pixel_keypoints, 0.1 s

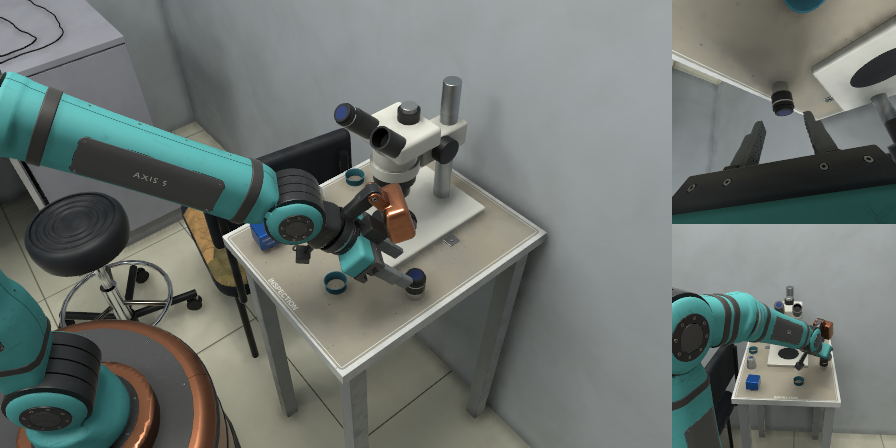R 101 67 903, 72 41 56, -15 -70 70, 54. Camera 777, -5 -70 -71

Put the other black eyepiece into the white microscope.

R516526515
